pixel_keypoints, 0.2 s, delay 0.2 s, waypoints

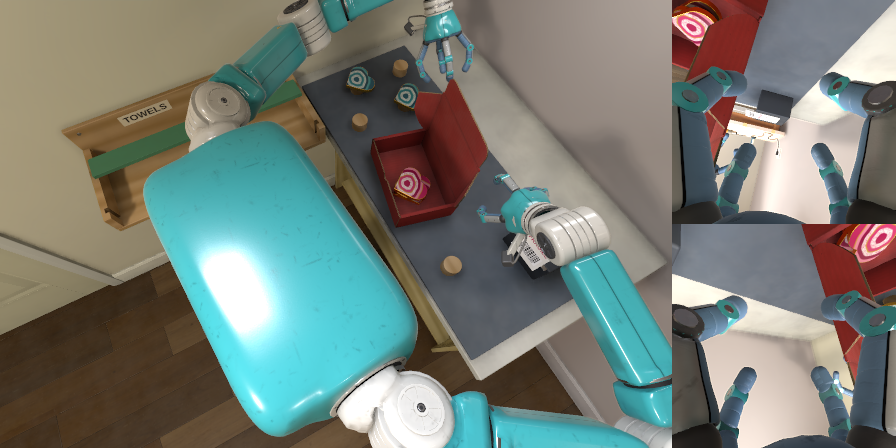R 340 -47 690, 3 -30 95, -42 -87 -26, 72, tips 0 -43 123, 43 0 123, 0 42 123, -43 0 123. L 260 -359 812, 29 80 52, 9 -57 82, 72, tips 0 42 123, 43 0 123, 0 -43 123, -42 0 123. Base. Camera 830, 1 -37 -93

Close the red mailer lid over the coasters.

R696485529669493526661427521t500500500i500500500m500499500r500500500 L605200513606278509616288515t500500500i500500500m500500500r500500500 B500500500
